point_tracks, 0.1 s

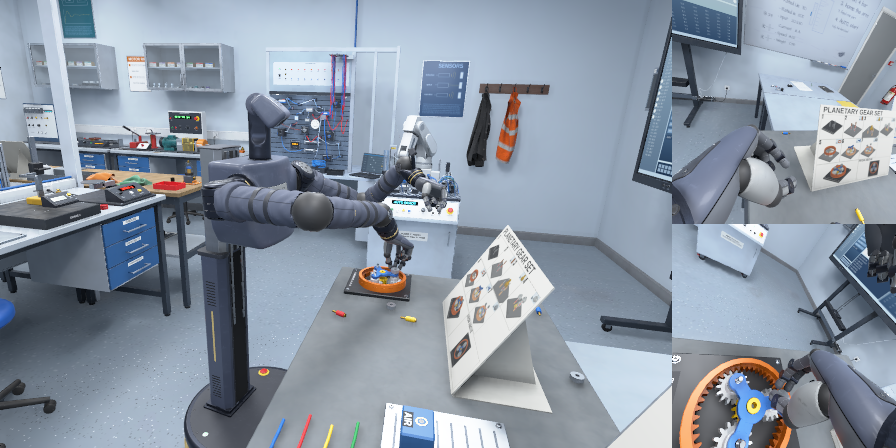R 190 139 1298, -3 96 28, 74 -16 65, 8, tips 26 42 120, 23 63 124, 6 66 125, -10 41 61, -22 40 55. L 326 -51 1312, -15 82 -55, -99 -8 15, 4, tips 15 -33 124, 15 -61 125, 7 -44 74, -10 -41 66, -22 -39 60. Base. Camera 562, 3 -96 -28
0: (395.9, 230.5, 1.264)
1: (390.3, 266.5, 1.289)
2: (395.8, 264.5, 1.307)
3: (0.026, 0.042, 0.120)
4: (0.023, 0.063, 0.124)
5: (0.006, 0.066, 0.125)
6: (-0.010, 0.041, 0.061)
7: (-0.022, 0.040, 0.055)
10: (434.0, 179.9, 1.378)
11: (429.9, 207.2, 1.314)
12: (437.4, 207.8, 1.310)
13: (0.015, -0.033, 0.124)
14: (0.015, -0.061, 0.125)
15: (0.007, -0.044, 0.074)
16: (-0.010, -0.041, 0.066)
17: (-0.022, -0.039, 0.060)
base: (0.000, 0.000, 0.000)

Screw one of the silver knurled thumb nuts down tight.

0: (397.2, 228.5, 1.255)
1: (388.3, 266.0, 1.269)
2: (400.4, 261.8, 1.308)
3: (0.013, 0.015, 0.124)
4: (0.023, 0.072, 0.125)
5: (0.006, 0.073, 0.125)
6: (-0.010, 0.041, 0.063)
7: (-0.021, 0.039, 0.059)
10: (434.1, 179.9, 1.376)
11: (430.0, 207.4, 1.312)
12: (437.4, 207.9, 1.308)
17: (-0.021, -0.039, 0.060)
base: (0.000, 0.000, -0.002)
